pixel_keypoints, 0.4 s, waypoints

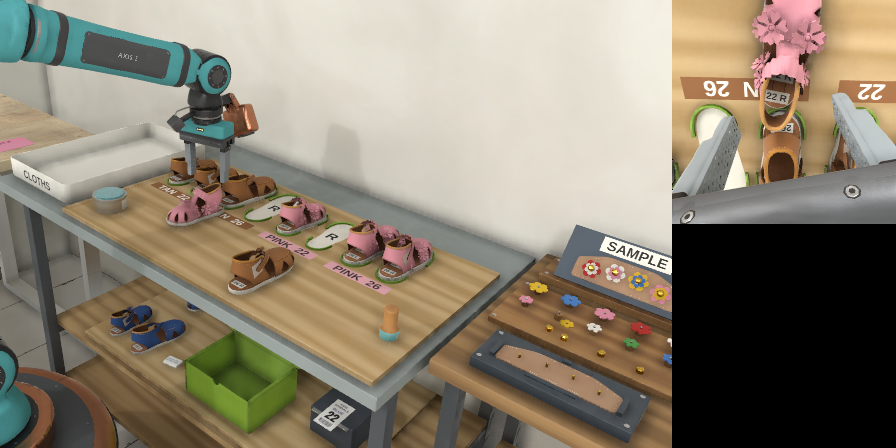R -283 -114 1438, -6 89 45, -91 -24 34, 74. Base. Camera 675, 7 -89 -45

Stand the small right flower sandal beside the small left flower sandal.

R370347499392425517349426481 B500500500
